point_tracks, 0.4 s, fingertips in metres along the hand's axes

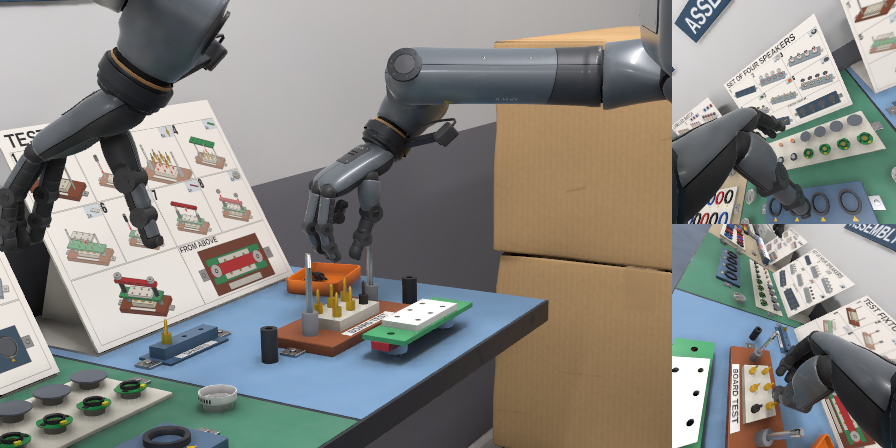R 10 32 1394, -3 98 19, -92 4 -38, 14, tips 17 32 123, 25 62 124, 6 62 125, -13 40 67. L -221 8 985, 3 98 20, 98 2 -22, 96, tips 17 13 122, 29 -106 123, 6 -107 125, -18 -107 121. Camera 419, -3 -98 -20
0: (346.2, 153.7, 1.371)
1: (355.6, 247.2, 1.400)
2: (330.7, 248.6, 1.387)
3 thumb: (0.017, 0.032, 0.123)
4 index: (0.025, 0.062, 0.124)
5 middle: (0.006, 0.062, 0.125)
6 ring: (-0.013, 0.040, 0.067)
10: (77.2, 97.3, 0.960)
11: (148.3, 233.0, 0.972)
12: (28.2, 230.5, 0.997)
13 thumb: (0.017, 0.013, 0.122)
14 index: (0.029, -0.106, 0.123)
15 middle: (0.006, -0.107, 0.125)
16 ring: (-0.018, -0.107, 0.121)

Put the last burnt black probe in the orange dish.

0: (360.3, 155.9, 1.380)
1: (369.3, 248.1, 1.412)
2: (348.5, 251.3, 1.391)
3 thumb: (0.017, 0.031, 0.123)
5 middle: (0.006, 0.061, 0.124)
10: (76.9, 97.4, 0.960)
11: (148.1, 233.1, 0.972)
12: (27.9, 230.7, 0.997)
